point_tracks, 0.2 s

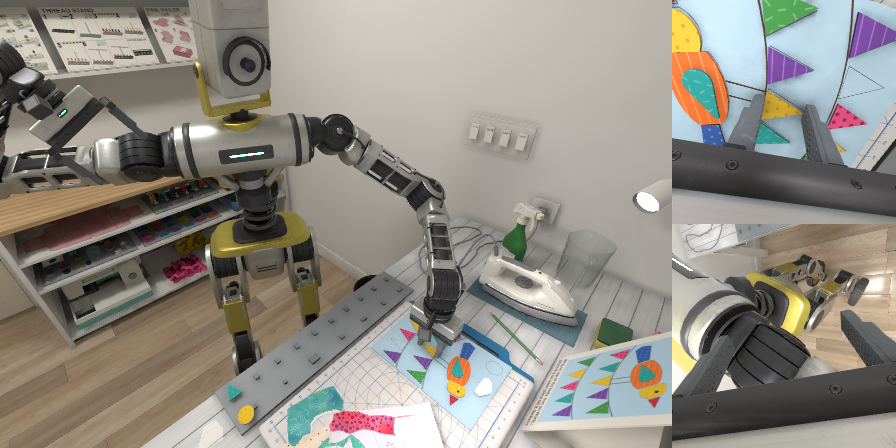R -427 -134 634, 51 56 65, -53 80 -27, 110. L 234 304 801, 1 84 55, -69 -39 61, 39. Base. Camera 1489, -2 -84 -54
0: (52.4, 106.7, 0.556)
1: (141.3, 131.1, 0.652)
2: (94.2, 180.4, 0.617)
10: (436.5, 312.1, 0.735)
11: (418.9, 338.0, 0.819)
12: (439.5, 352.8, 0.783)
base: (0.000, 0.000, 0.000)

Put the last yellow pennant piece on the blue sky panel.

0: (52.2, 106.7, 0.556)
1: (141.2, 131.1, 0.652)
2: (94.1, 180.4, 0.617)
10: (436.5, 312.0, 0.736)
11: (417.1, 336.9, 0.822)
12: (441.4, 353.9, 0.780)
